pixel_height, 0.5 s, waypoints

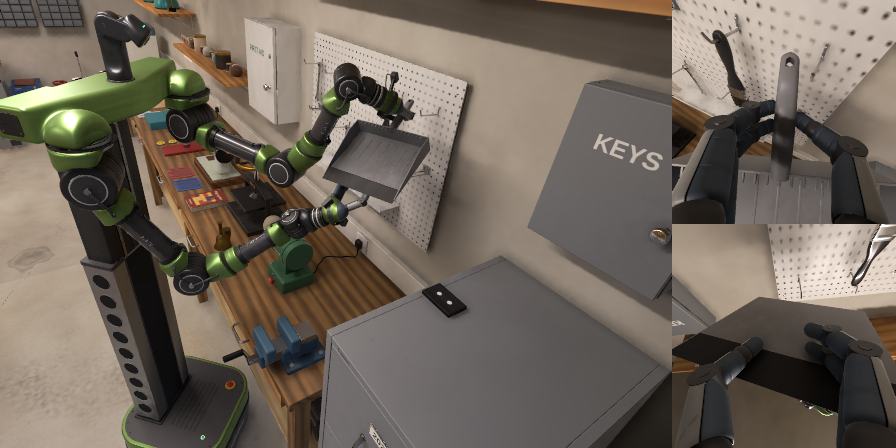R 113 528 1019, 69 -58 43, -53 0 85, 45, tips 0 -32 146, 12 30 147, -12 31 147. L 217 370 1160, 51 52 69, 81 0 -59, 15, tips 0 18 144, 12 -15 147, -12 -15 145. Camera 1151, 4 55 83, 100 -6 0

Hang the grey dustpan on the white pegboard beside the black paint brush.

R366183626500500500501t500500500i500500500m500499500 L404115784501500499485t500474487i500523489m500523489
